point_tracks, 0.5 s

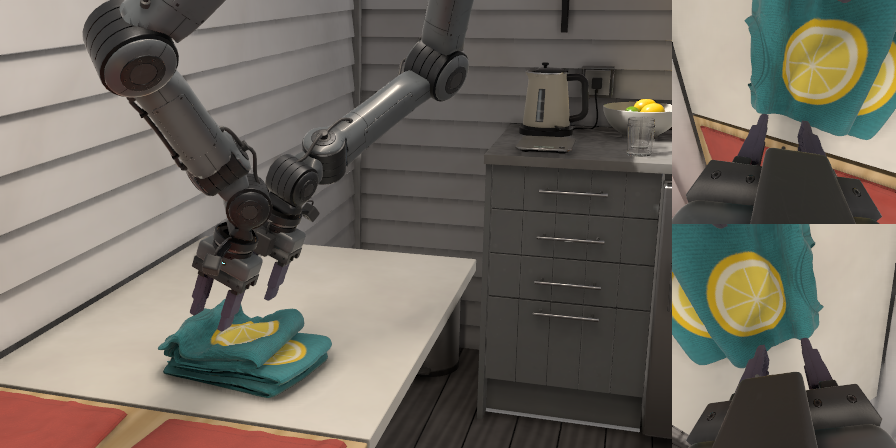R -137 106 1608, -31 86 40, -85 -44 30, 48. L -200 145 1476, -31 86 40, 85 44 -29, 44. Base. Camera 647, -1 -96 -26
0: (276.5, 224.5, 1.560)
1: (272.9, 292.3, 1.598)
2: (241.3, 274.6, 1.618)
10: (230.7, 249.5, 1.428)
11: (227.2, 322.2, 1.466)
12: (195.0, 303.6, 1.485)
base: (0.000, 0.000, 0.000)

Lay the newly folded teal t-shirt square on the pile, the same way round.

0: (293.9, 224.0, 1.546)
1: (290.8, 292.5, 1.583)
2: (258.6, 275.2, 1.603)
10: (253.7, 249.9, 1.409)
11: (250.3, 323.6, 1.447)
12: (217.2, 305.0, 1.466)
